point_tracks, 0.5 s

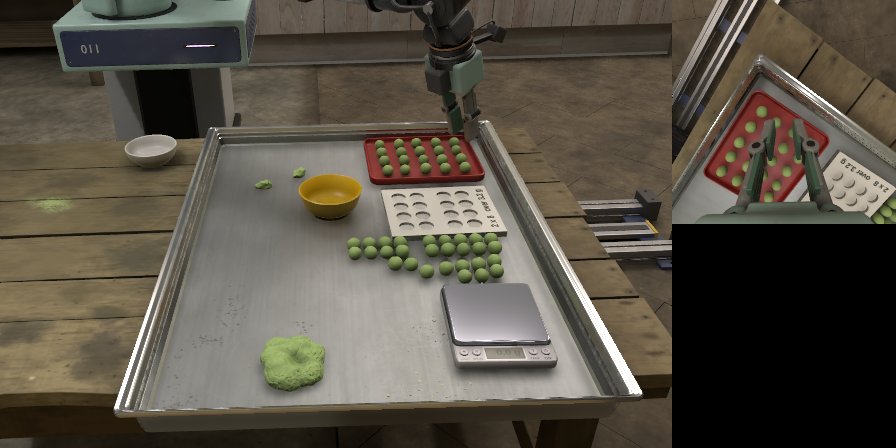R 204 -156 1057, 25 71 66, 63 40 -67, 22. Camera 494, -2 -85 -53
0: (452.5, 60.5, 0.978)
1: (452.4, 121.9, 1.071)
2: (472.3, 129.7, 1.043)

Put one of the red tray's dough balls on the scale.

0: (446.0, 63.8, 1.015)
1: (445.4, 119.6, 1.113)
2: (466.5, 126.1, 1.089)
